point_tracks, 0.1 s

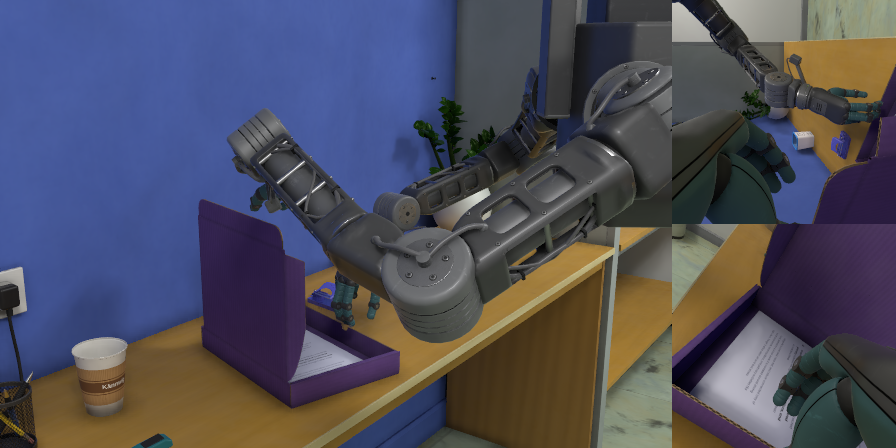R 47 181 1535, 1 97 24, -81 15 -56, 38, tips 15 20 124, 24 73 125, 6 73 125, -10 40 66. L -108 -35 1277, -48 42 77, -79 18 -59, 36, tips 15 -21 124, 24 -72 125, 6 -72 125, -10 -40 66. Base. Camera 1374, -1 -97 -24
0: (358.6, 256.5, 1.506)
1: (370.4, 311.8, 1.551)
2: (346.9, 318.1, 1.518)
3: (0.015, 0.020, 0.124)
4: (0.024, 0.073, 0.125)
5: (0.006, 0.073, 0.125)
6: (-0.010, 0.040, 0.066)
10: (301.7, 166.7, 1.185)
11: (254.6, 204.5, 1.261)
12: (283.0, 199.0, 1.294)
13: (0.015, -0.021, 0.124)
14: (0.024, -0.072, 0.125)
15: (0.006, -0.072, 0.125)
16: (-0.010, -0.040, 0.066)
base: (0.000, 0.000, 0.000)

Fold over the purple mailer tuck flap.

0: (358.6, 260.5, 1.508)
1: (370.3, 315.5, 1.553)
2: (347.0, 322.0, 1.520)
10: (300.5, 170.0, 1.186)
11: (253.3, 205.7, 1.263)
12: (282.3, 200.9, 1.295)
16: (-0.010, -0.040, 0.067)
